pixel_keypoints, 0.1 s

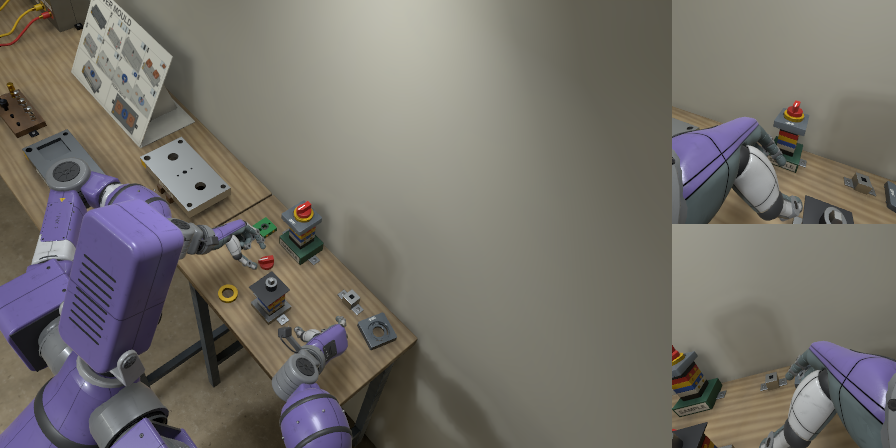R -38 226 1319, -29 -14 95, 94 -21 26, 55, tips 15 0 124, 15 95 125, 6 43 74, -10 40 66. L -186 72 1391, 57 63 53, -27 75 -60, 28, tips 15 -17 124, 15 -76 125, 7 -44 74, -10 -41 66. Base. Camera 1310, 9 -60 -80

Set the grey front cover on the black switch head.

R497677502469651506505646502t500495500i500504500m500500500r500500500 L386476532412541523423516524t500500500i500501500m500500500r500500499 B500500500
